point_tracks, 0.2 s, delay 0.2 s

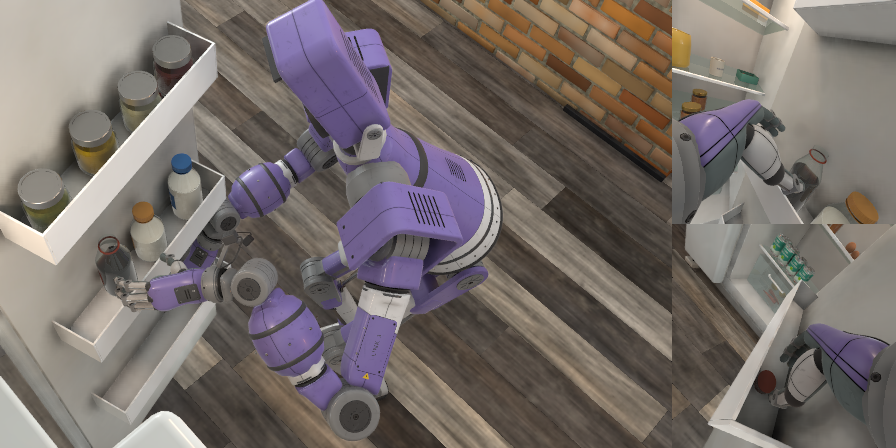R -349 151 1969, -20 46 86, -50 71 -50, 49, tips 15 15 124, 21 79 125, 4 78 125, -12 79 122. L -350 85 1410, -68 -25 69, 71 -45 54, 81, tips 15 2 124, 21 -95 125, 4 -95 125, -13 -95 122. Camera 2307, 8 -53 -85
0: (199.2, 262.7, 1.865)
1: (204.9, 272.6, 1.986)
2: (189.0, 292.9, 1.952)
3: (0.015, 0.015, 0.124)
4: (0.021, 0.079, 0.125)
5: (0.004, 0.078, 0.125)
6: (-0.012, 0.079, 0.122)
10: (178.2, 290.3, 1.328)
11: (165.3, 256.6, 1.438)
12: (118.1, 283.5, 1.383)
13: (0.015, 0.002, 0.124)
14: (0.021, -0.095, 0.125)
15: (0.004, -0.095, 0.125)
16: (-0.013, -0.095, 0.122)

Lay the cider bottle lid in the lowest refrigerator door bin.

0: (208.1, 244.3, 1.807)
1: (213.5, 255.6, 1.927)
2: (197.3, 276.1, 1.893)
3: (0.015, 0.015, 0.125)
10: (178.2, 290.2, 1.328)
11: (165.4, 256.6, 1.438)
12: (118.1, 283.4, 1.383)
